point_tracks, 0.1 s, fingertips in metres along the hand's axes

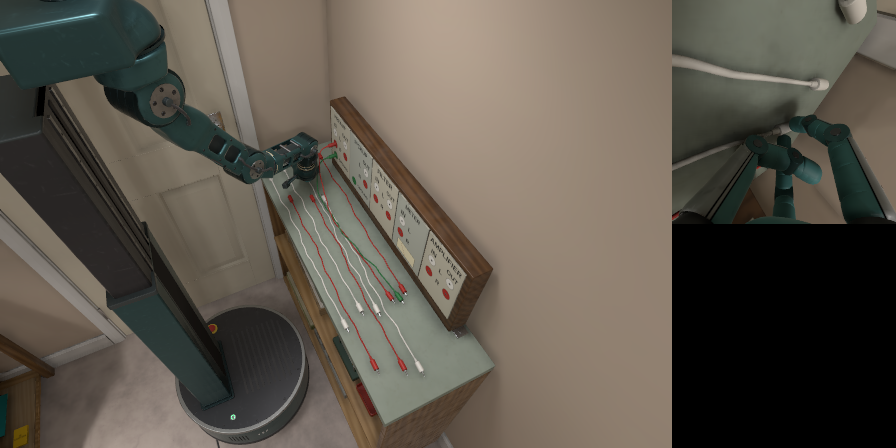R -126 -210 1477, -19 -15 97, -19 -97 -18, 24, tips 0 29 106, 14 8 153, -14 8 153. Base. Camera 1864, -2 -64 -77
0: (304.6, 166.5, 1.361)
1: (302.1, 172.2, 1.481)
2: (299.7, 160.3, 1.473)
3 thumb: (0.000, 0.029, 0.106)
4 index: (0.014, 0.008, 0.153)
5 middle: (-0.014, 0.008, 0.153)
base: (0.000, 0.000, 0.000)

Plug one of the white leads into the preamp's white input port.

0: (305.0, 169.3, 1.370)
1: (302.6, 174.6, 1.490)
2: (300.3, 162.8, 1.482)
3 thumb: (0.000, 0.029, 0.107)
